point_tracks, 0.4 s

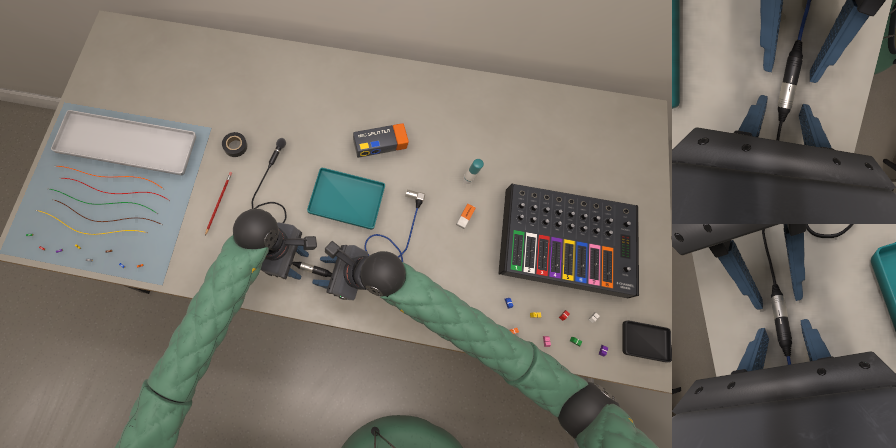R -32 111 1064, -60 6 80, 30 -91 29, 46. L -86 95 1071, 34 39 86, -30 91 -29, 46. Camera 1843, 0 -31 -95
0: (353.8, 271.6, 0.969)
1: (316.9, 283.8, 1.055)
2: (325.7, 257.1, 1.074)
10: (275.3, 245.7, 0.968)
11: (293.8, 276.6, 1.061)
12: (302.9, 250.5, 1.080)

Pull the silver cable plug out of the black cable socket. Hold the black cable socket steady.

0: (353.2, 272.3, 0.969)
1: (319.1, 276.0, 1.061)
2: (322.7, 265.4, 1.069)
10: (275.5, 245.9, 0.968)
11: (296.7, 268.7, 1.067)
12: (300.3, 258.5, 1.075)
